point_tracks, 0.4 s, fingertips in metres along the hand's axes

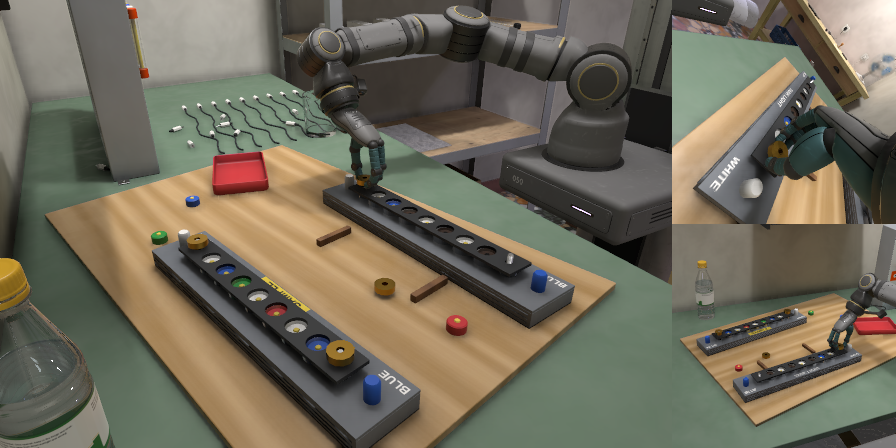R 50 -78 862, 2 88 47, 58 37 -72, 21, tips 13 22 104, 18 56 105, 3 56 105. Base. Camera 411, -3 -88 -47
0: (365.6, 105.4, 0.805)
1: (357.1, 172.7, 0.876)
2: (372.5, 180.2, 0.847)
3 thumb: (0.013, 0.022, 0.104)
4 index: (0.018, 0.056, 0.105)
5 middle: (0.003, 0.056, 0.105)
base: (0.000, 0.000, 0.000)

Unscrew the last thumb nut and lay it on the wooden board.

0: (365.3, 102.7, 0.803)
1: (357.5, 173.1, 0.864)
2: (372.4, 175.0, 0.855)
3 thumb: (0.014, 0.034, 0.101)
4 index: (0.018, 0.049, 0.103)
5 middle: (0.004, 0.052, 0.103)
